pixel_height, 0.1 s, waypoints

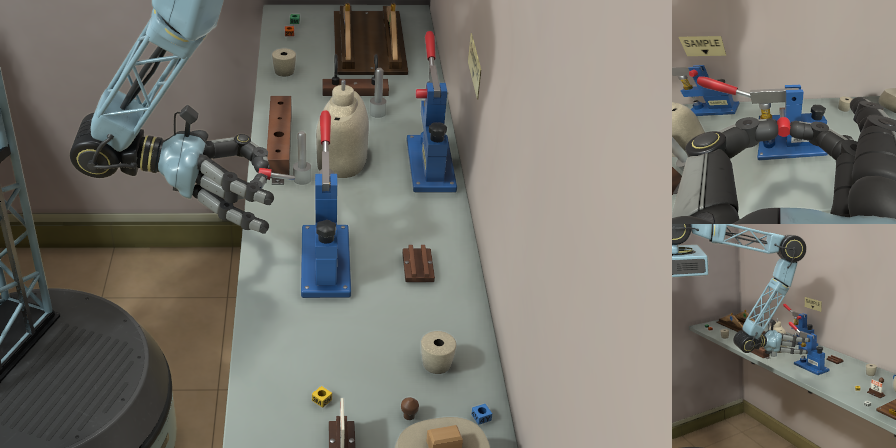R -106 967 1392, 98 16 -5, -7 6 -100, 11, tips 0 -18 157, 30 95 176, 0 16 159, -30 95 176. Base. Camera 1136, 1 61 79, 100 -1 0

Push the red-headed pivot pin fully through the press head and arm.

R270181166497495491489t500518490i500501500m500472482r500500500 B500500500
